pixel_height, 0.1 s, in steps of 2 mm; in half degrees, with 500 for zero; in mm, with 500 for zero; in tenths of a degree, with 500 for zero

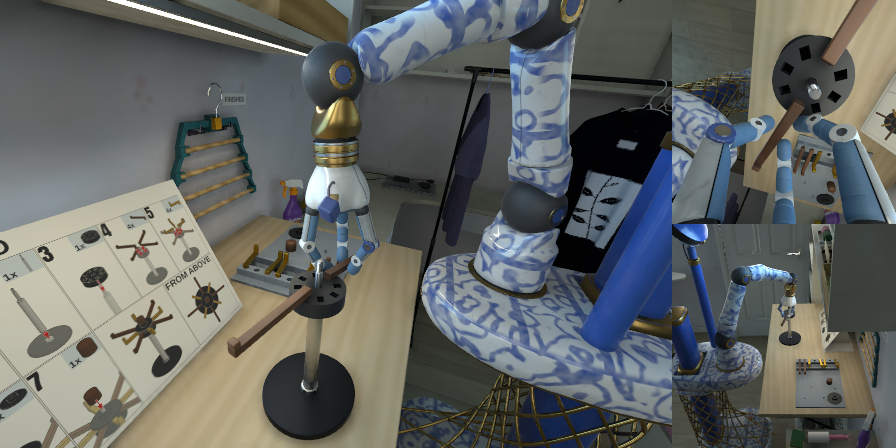R 30 242 399, 14 99 -4, -80 13 59, 26, tips 0 -21 146, 17 10 146, -18 11 147. Base. Camera 1316, 4 41 91, 100 -9 0

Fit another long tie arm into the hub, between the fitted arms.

R340259538500500500502t500500500i503501501m499500500 B500500500
